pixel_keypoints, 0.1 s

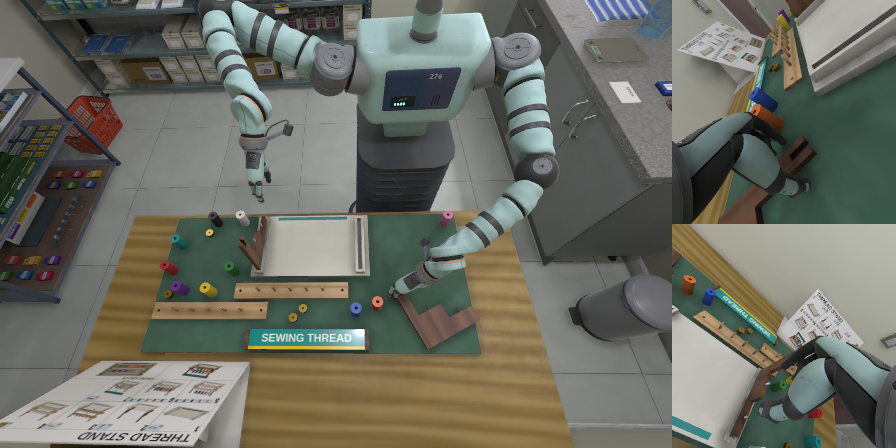R -185 -89 794, 5 47 88, -17 87 -46, 34, tips 12 7 104, 12 71 105, 5 37 62. L 191 196 890, 5 48 88, 90 -41 17, 34, tips 13 -8 105, 12 -71 105, 5 -37 62. Base. Camera 913, -5 -48 -88

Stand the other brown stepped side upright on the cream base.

R415403500431433502426462498t500500500i500500500m500500500 L569577501570590501555603501i500501500m500500499 B500500500
